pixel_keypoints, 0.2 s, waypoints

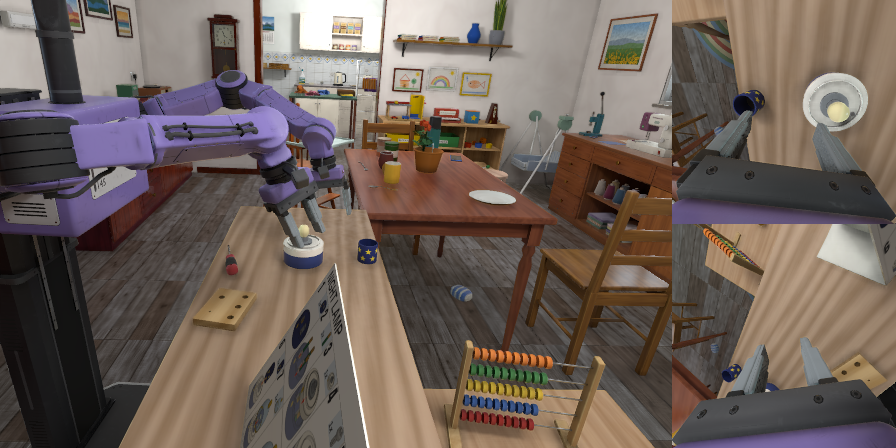R -55 19 822, 34 85 40, -71 51 -48, 46. L -12 -36 1163, 15 93 34, -97 8 21, 85. Base. Camera 1328, 5 -93 -37

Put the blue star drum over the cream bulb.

R447431500 L490419503479486494517476509
